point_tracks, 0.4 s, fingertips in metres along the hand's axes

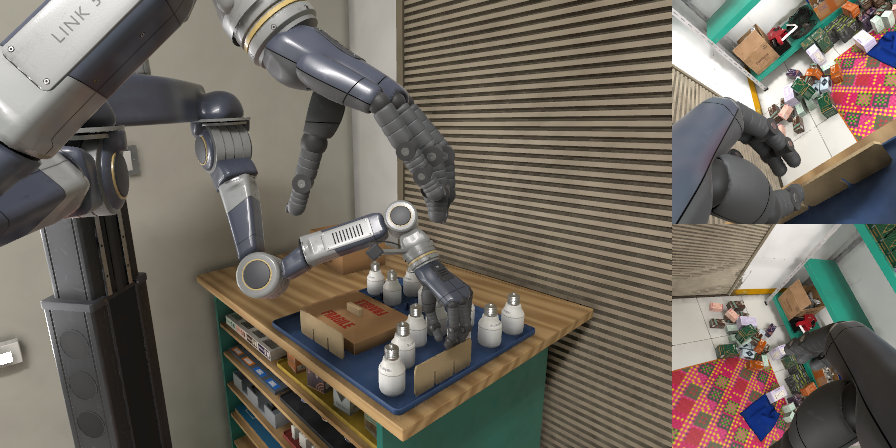R 24 -18 367, 4 97 25, 98 2 -22, 96, tips 15 -12 123, 21 106 124, 4 106 125, -13 107 122, -28 104 102. L 202 210 820, 8 98 20, -60 -12 79, 13, tips 15 -33 124, 24 -61 125, 7 -61 125, -10 -40 66, -22 -39 60. Base. Camera 510, -4 -97 -25
0: (359.6, 47.1, 0.337)
1: (296.6, 200.8, 0.380)
2: (434.9, 201.6, 0.355)
3 thumb: (0.015, -0.012, 0.123)
4 index: (0.021, 0.106, 0.124)
5 middle: (0.004, 0.106, 0.125)
6 ring: (-0.013, 0.107, 0.122)
7 little: (-0.028, 0.104, 0.102)
10: (441.9, 274.7, 0.796)
11: (436.9, 333.5, 0.833)
12: (451.0, 339.2, 0.807)
13 thumb: (0.015, -0.033, 0.124)
14 index: (0.024, -0.061, 0.125)
15 middle: (0.007, -0.061, 0.125)
16 ring: (-0.010, -0.040, 0.066)
17 little: (-0.022, -0.039, 0.060)
base: (0.000, 0.000, 0.000)

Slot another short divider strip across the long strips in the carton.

0: (359.5, 47.1, 0.337)
1: (296.6, 200.9, 0.380)
2: (435.0, 201.5, 0.355)
10: (441.4, 284.2, 0.801)
11: (436.4, 342.3, 0.838)
12: (450.4, 348.2, 0.812)
16 ring: (-0.010, -0.041, 0.066)
